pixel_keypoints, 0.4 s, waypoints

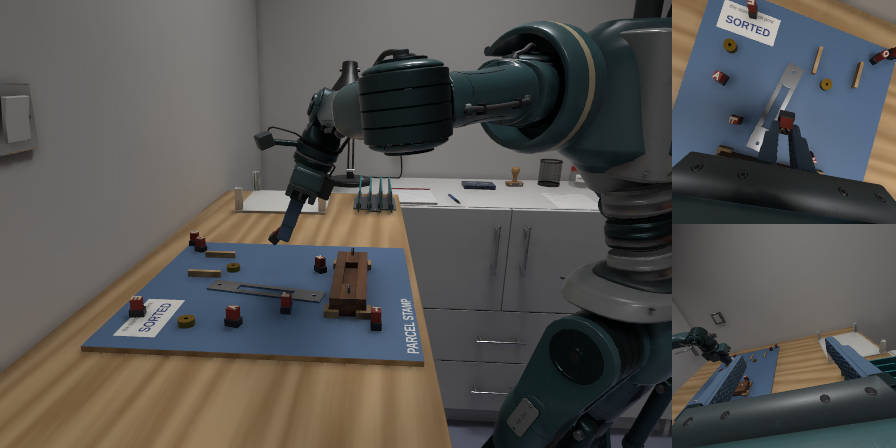R 294 -285 1118, -100 6 1, -1 -25 97, 110. L -83 12 832, -37 88 29, -1 -31 95, 15. Base. Camera 363, 1 -96 -29

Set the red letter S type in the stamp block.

R683303500 L486409528470510510462512516 B500500500
